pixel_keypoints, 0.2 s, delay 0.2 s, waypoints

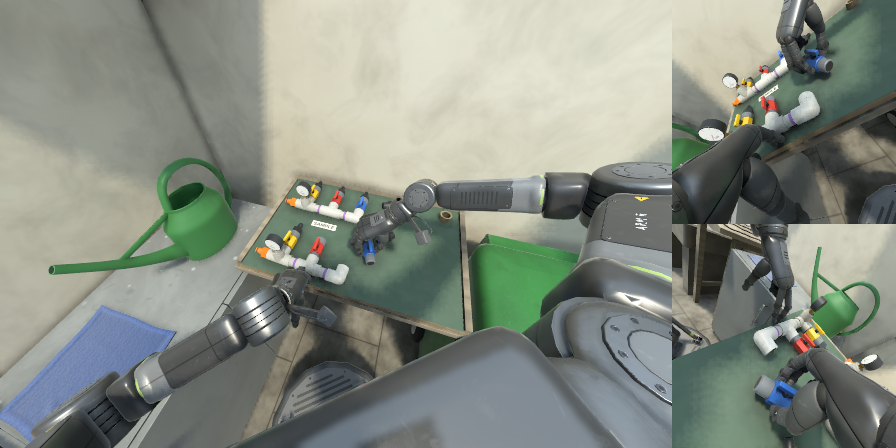R 93 75 647, 0 65 76, -100 3 -2, 26, tips 15 24 124, 24 65 125, 6 65 125, -10 43 56, -22 42 51. L -88 192 571, 0 65 76, -14 76 -64, 96, tips 15 12 123, 24 -105 125, 6 -106 125, -10 -40 66, -21 -39 60. Base. Head -20 49. Camera 600, 0 -65 -76

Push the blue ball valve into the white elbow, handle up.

R518489472521533471510529481t504535487i497483494m499483493r501499500l500500500 L480598459479666463488596467t500500500i500499500m500500500r500500500l500500500 B500500500 E501499
